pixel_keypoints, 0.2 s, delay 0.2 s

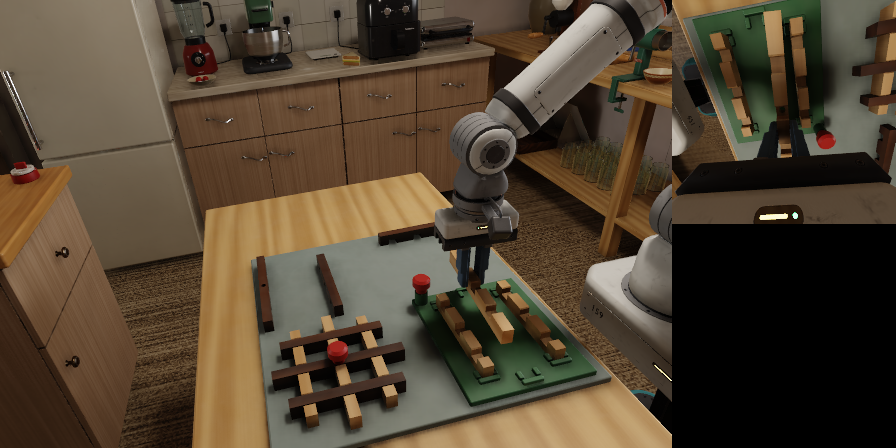R 214 84 731, 8 85 51, -99 15 -8, 15. Base. Camera 554, -9 -86 -51

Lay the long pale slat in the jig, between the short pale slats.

R655515494655610493644614494 B500500500
